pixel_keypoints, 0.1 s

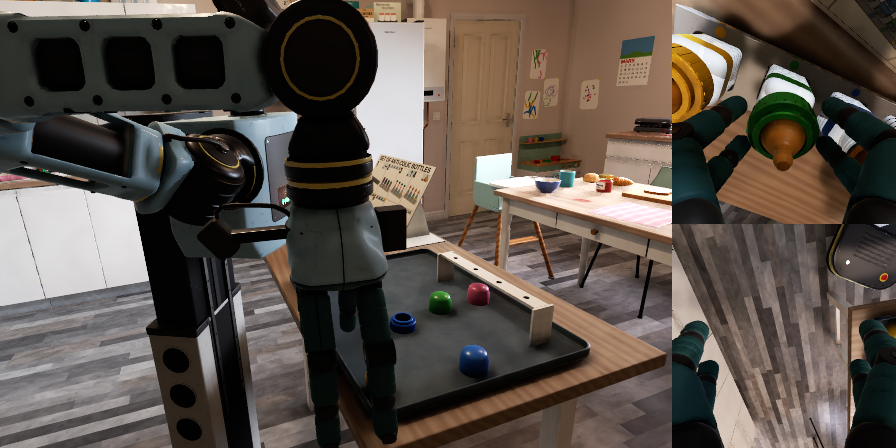R 3 110 321, 5 96 29, -16 -28 95, 112, tips 19 -66 131, 19 66 131, -19 66 131, -19 -66 131. L -2 -86 1568, 5 96 29, 79 14 -60, 56, tips 18 36 130, 19 -36 131, -19 -36 131, -19 36 131. Base. Camera 492, -5 -96 -29

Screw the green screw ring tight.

R495488499520799500491643500t500500500i500500500m500500500r500500500 L497419500509465514487466486t500500500i500500500m500500500r500500500 B500500500
